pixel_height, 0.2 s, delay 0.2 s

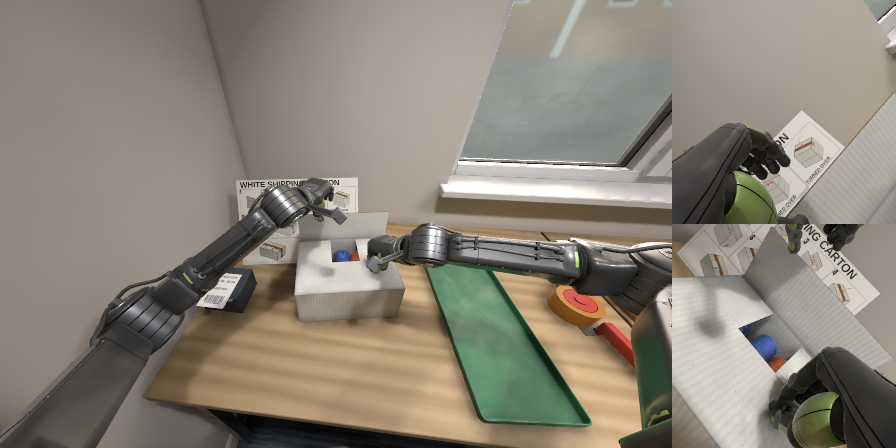R 107 469 407, -4 99 10, -40 -10 91, 0, tips 16 44 123, 21 52 126, 4 49 124, -12 51 121, -27 53 110. L -32 348 524, 11 87 48, -29 49 -82, 52, tips 15 -14 124, 21 -80 125, 4 -80 125, -12 -81 122, -27 -83 109. Base. Head -5 38. Camera 618, 0 61 79, 100 0 0

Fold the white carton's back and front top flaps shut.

R375269140500501499501t501508497i499492497m500499499r500500500l500500500 L320215227509482492501t500500500i500500500m500500500r500500500l500500500 B500500500 E500500
